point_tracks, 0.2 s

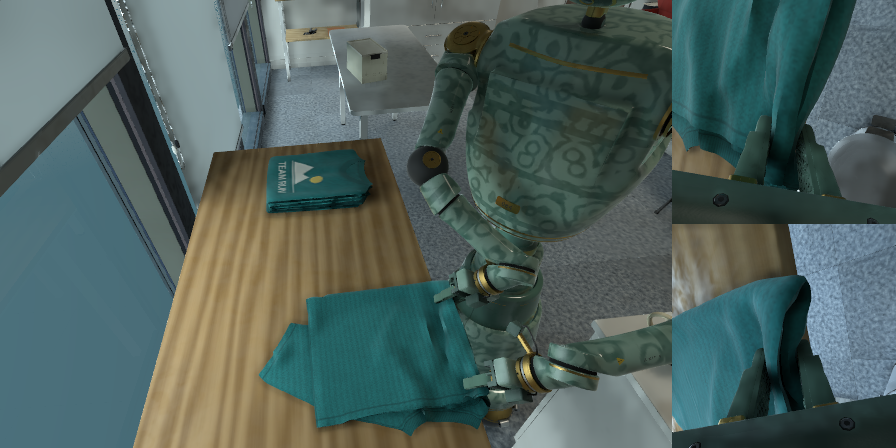R 270 190 948, -54 46 70, 84 33 43, 23. L 290 336 791, -54 46 71, 84 33 42, 23. Base. Camera 1617, -4 -74 -68
0: (481.6, 282.2, 0.864)
1: (436.4, 296.8, 0.939)
2: (448.7, 301.0, 0.958)
10: (525.2, 373.7, 0.706)
11: (480.7, 385.2, 0.800)
12: (466.8, 382.0, 0.782)
base: (0.000, 0.000, 0.000)

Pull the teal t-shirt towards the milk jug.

0: (483.1, 282.8, 0.866)
1: (434.3, 296.2, 0.936)
2: (453.6, 302.7, 0.965)
10: (526.7, 374.2, 0.708)
11: (483.5, 385.7, 0.803)
12: (467.2, 382.2, 0.782)
